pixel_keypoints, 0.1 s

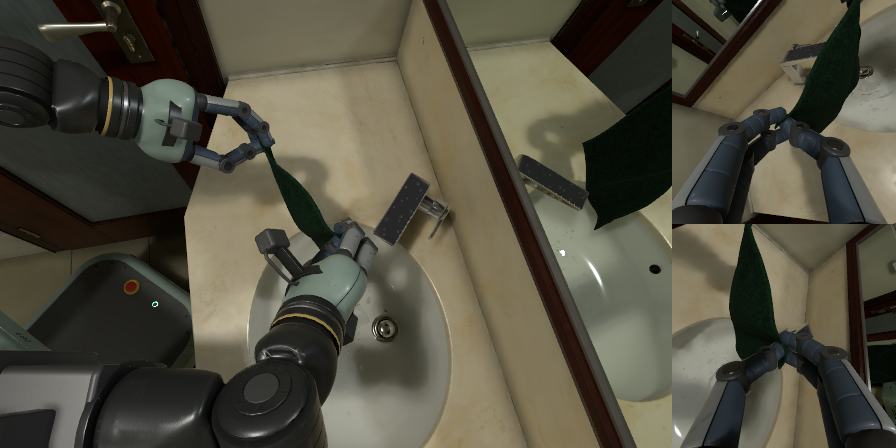R 8 19 439, 19 -43 88, 75 -51 -42, 0, tips 0 -5 146, 12 4 147, -12 4 147. L -105 -109 482, 74 6 67, -29 92 24, 0, tips 0 4 145, 12 -5 147, -12 2 145. Camera 1451, 6 -34 -94

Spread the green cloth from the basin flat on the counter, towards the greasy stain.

R475555544495485531507473530t500527483i500478488m500478488 L330304533421350526424328526t500473482i500524487m500517490
